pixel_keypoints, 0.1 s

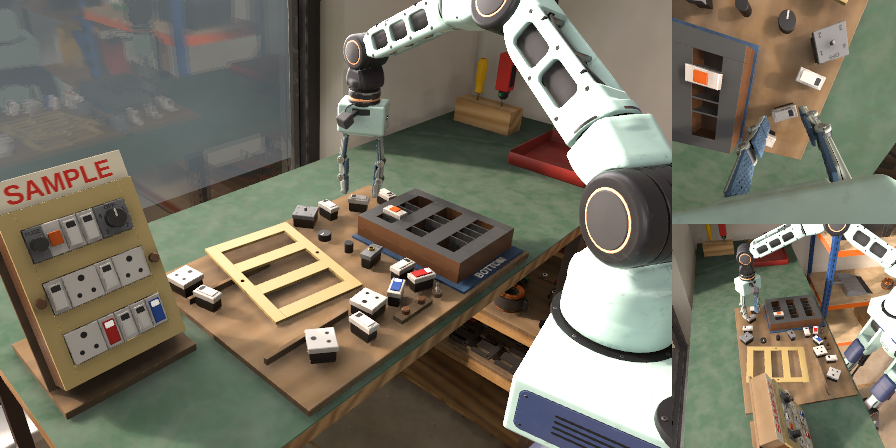R 52 -84 1257, -2 88 48, -97 -13 20, 54. Base. Camera 611, 2 -87 -49

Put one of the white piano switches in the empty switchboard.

R526371507540453507507447507 B500500500
